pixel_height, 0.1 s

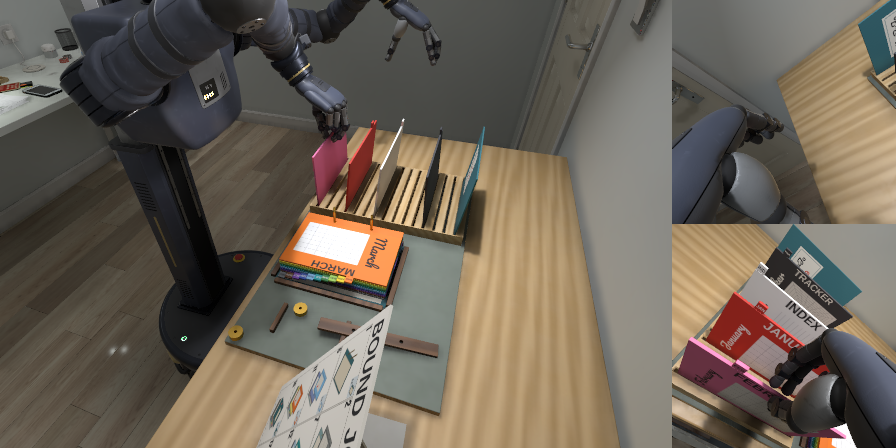R -21 416 797, 0 100 0, 94 0 -33, 7, tips 15 36 124, 24 58 125, 6 59 125, -10 40 66, -21 39 59. L 190 329 1038, 0 100 0, -96 0 29, 96, tips 15 12 123, 21 -106 124, 4 -106 125, -12 -107 122, -28 -104 102. Base. Camera 578, -1 65 76, 100 2 0

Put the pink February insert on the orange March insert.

R330134159500500500501t500501500i500500500m500500500r500500500l500500500 L410058249
